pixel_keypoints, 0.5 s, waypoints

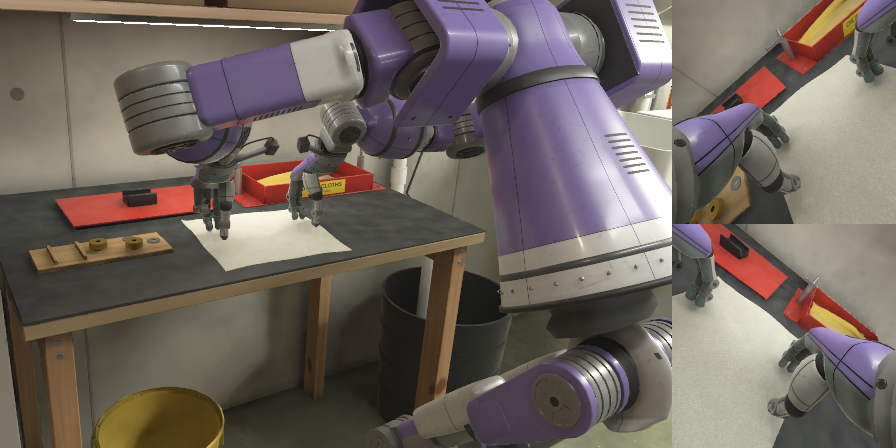R -58 -16 1232, -1 97 26, -55 -22 81, 49, tips 15 15 124, 23 79 125, 6 79 125, -10 40 66. L -217 6 1144, -2 97 25, 45 23 -86, 50, tips 15 -14 124, 24 -79 125, 6 -79 125, -10 -41 66. Base. Camera 433, 7 -94 -34

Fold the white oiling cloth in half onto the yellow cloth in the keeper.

R469410503480505501461492504t500500500i500500500m500500500r500500500 L382420502389524500377509504t500499500i500500500m500501500r500500500
